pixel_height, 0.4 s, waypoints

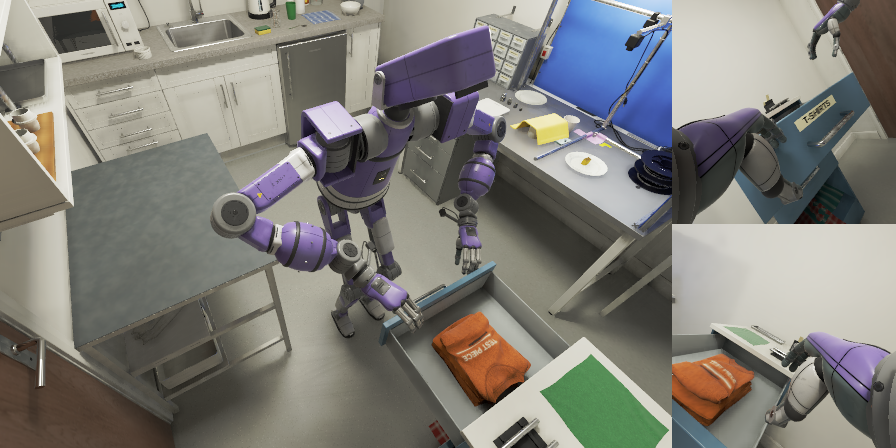R 184 809 405, 47 85 -25, 58 -51 -64, 68, tips 15 5 125, 21 88 126, 4 88 125, -13 89 121. L 435 964 666, -11 82 -56, 1 57 82, 68, tips 15 -6 124, 21 -88 126, 4 -88 126, -12 -87 122. Base. Camera 973, 0 75 66, 100 0 0

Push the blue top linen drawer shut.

R405314164500500500500t500500500i500501500m500500500 L469275009496491498500t500501500i500501500m500500500r498496500 B500500500
